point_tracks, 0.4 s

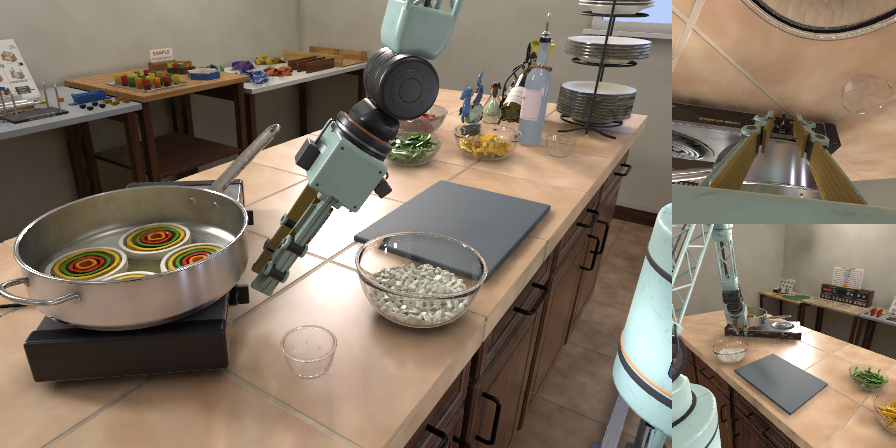R -104 71 810, -56 78 29, 13 42 -90, 39. Base. Camera 493, 0 -90 -43
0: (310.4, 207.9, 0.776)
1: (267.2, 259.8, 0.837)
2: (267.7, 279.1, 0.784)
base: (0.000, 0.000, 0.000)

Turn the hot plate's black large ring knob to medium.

0: (297.6, 228.5, 0.786)
1: (255.9, 280.9, 0.839)
2: (255.5, 295.3, 0.802)
